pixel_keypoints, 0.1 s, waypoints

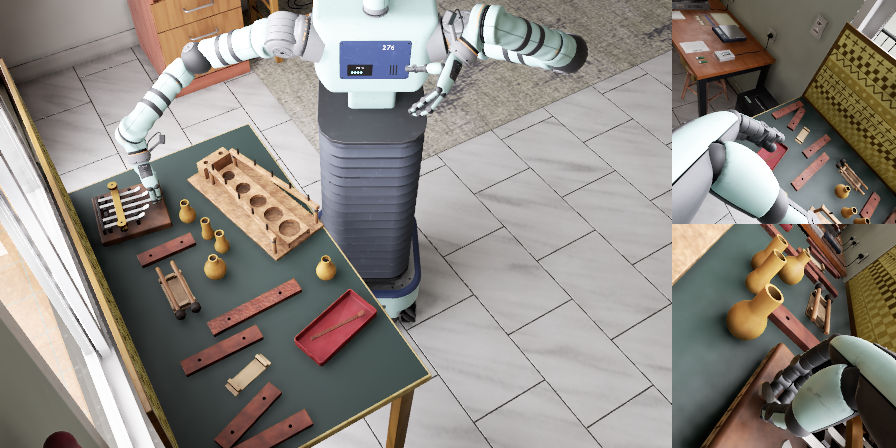R -524 -79 1975, 0 64 77, 37 72 -59, 6, tips 13 29 104, 18 48 106, 4 48 106. L 161 -286 1444, -85 19 49, -6 -96 25, 81, tips 13 10 103, 18 -89 104, 3 -89 105. Base. Camera 1535, -1 -62 -78

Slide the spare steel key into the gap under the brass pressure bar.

R311415500319455499321461501t501510497i499495498m500497498 L627275500572267500576331500 B500500500
